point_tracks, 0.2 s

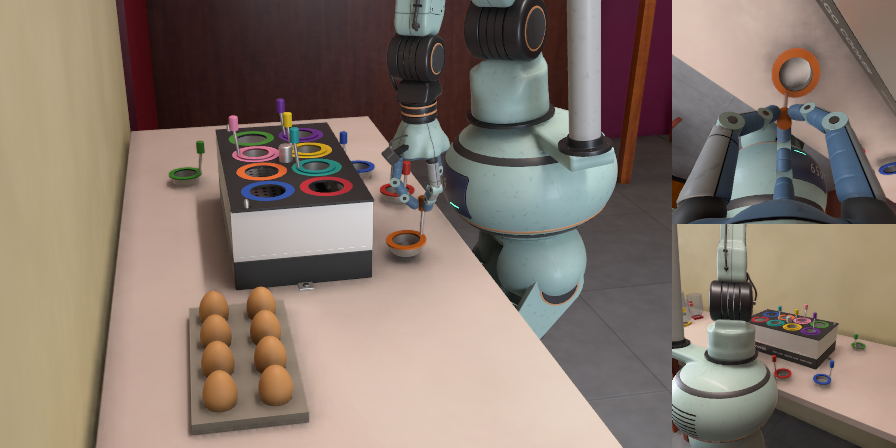R 150 -40 1447, 9 90 44, -39 -37 84, 11, tips 0 -13 146, 12 7 146, -12 7 146. Base. Camera 655, -1 -91 -41
0: (419.0, 134.0, 1.395)
1: (426.5, 203.0, 1.434)
2: (417.9, 196.6, 1.460)
3: (0.000, -0.013, 0.146)
4: (0.012, 0.007, 0.146)
5: (-0.012, 0.007, 0.146)
base: (0.000, 0.000, 0.000)

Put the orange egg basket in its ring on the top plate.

0: (418.8, 113.4, 1.378)
1: (424.9, 182.1, 1.424)
2: (418.5, 178.3, 1.441)
3: (0.000, -0.003, 0.141)
4: (-0.002, -0.001, 0.138)
5: (0.001, -0.001, 0.139)
